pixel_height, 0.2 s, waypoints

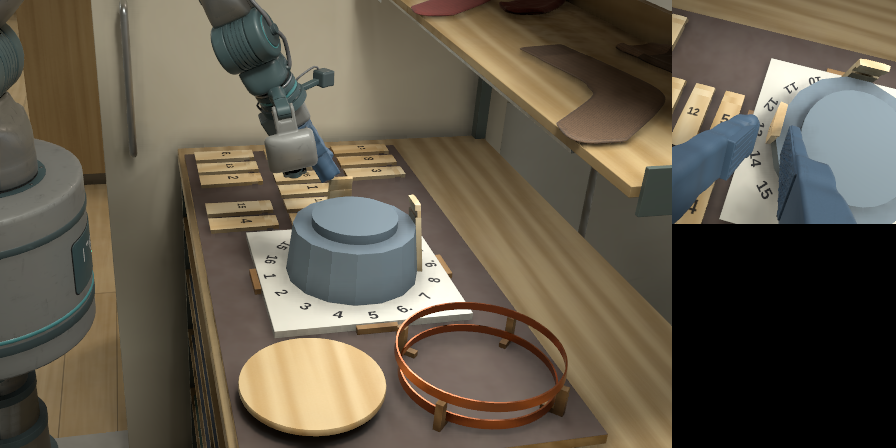R 10 539 1217, 48 85 21, 22 11 -97, 24. Base. Camera 701, 2 46 89, 100 -5 0

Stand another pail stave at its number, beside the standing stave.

R332177145500500500500 B501500500
